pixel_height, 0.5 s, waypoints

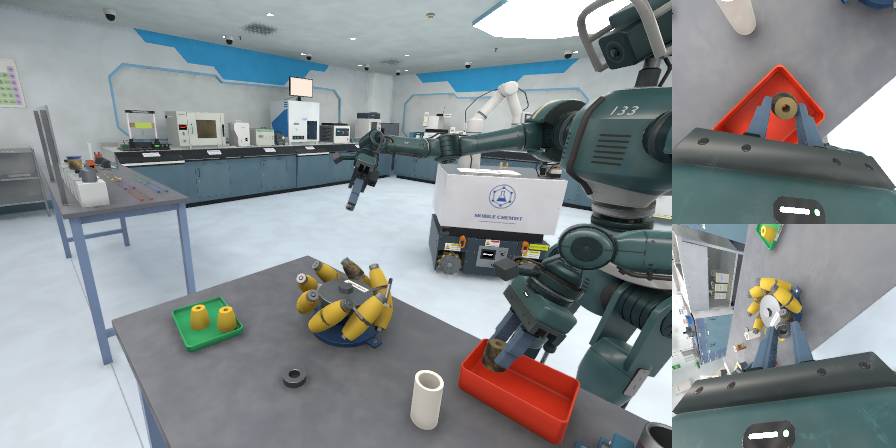R 47 200 805, -29 70 -66, -12 65 75, 20. L 280 351 434, -38 92 6, 17 1 98, 33. Base. Camera 424, 1 31 95, 100 -3 0

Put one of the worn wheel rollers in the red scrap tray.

R351202224500500500489 L494370033499500500492 B500500500
